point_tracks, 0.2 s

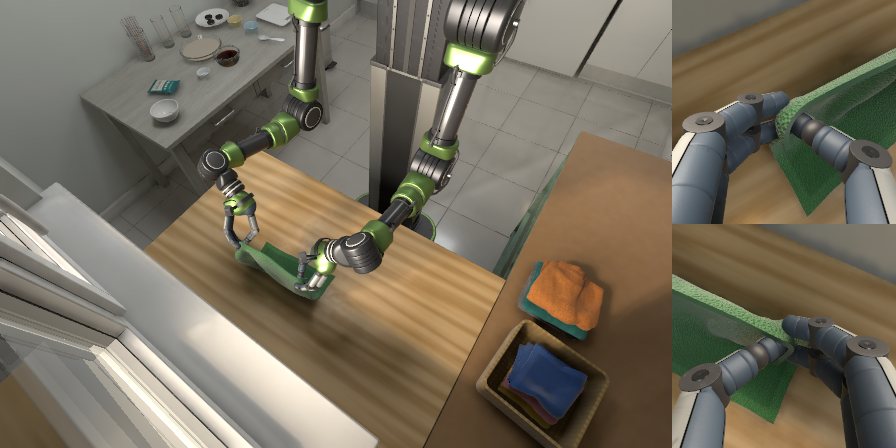R -275 55 1019, -2 97 26, -100 -4 4, 0, tips 0 -6 143, 12 7 145, -12 7 145. L -95 158 944, -57 65 49, -38 -75 55, 0, tips 0 7 143, 12 -5 145, -12 -6 145. Base. Camera 1833, -7 -53 -85
0: (239.0, 201.7, 0.987)
1: (244.3, 242.1, 1.018)
2: (237.6, 241.8, 1.019)
3: (0.000, -0.006, 0.143)
4: (0.012, 0.007, 0.145)
5: (-0.012, 0.007, 0.145)
10: (324.8, 254.5, 0.885)
11: (298.9, 278.4, 0.950)
12: (301.2, 284.6, 0.939)
13: (0.000, 0.007, 0.143)
14: (0.012, -0.005, 0.145)
15: (-0.012, -0.006, 0.145)
base: (0.000, 0.000, 0.000)

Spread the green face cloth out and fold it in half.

0: (237.1, 205.4, 0.989)
1: (243.1, 245.5, 1.022)
2: (236.4, 245.3, 1.022)
3: (0.000, 0.010, 0.135)
4: (0.012, -0.007, 0.139)
5: (-0.012, -0.005, 0.139)
10: (322.8, 259.0, 0.886)
11: (297.5, 282.2, 0.953)
12: (299.8, 288.5, 0.942)
13: (0.000, -0.008, 0.135)
14: (0.012, 0.008, 0.138)
15: (-0.012, 0.007, 0.139)
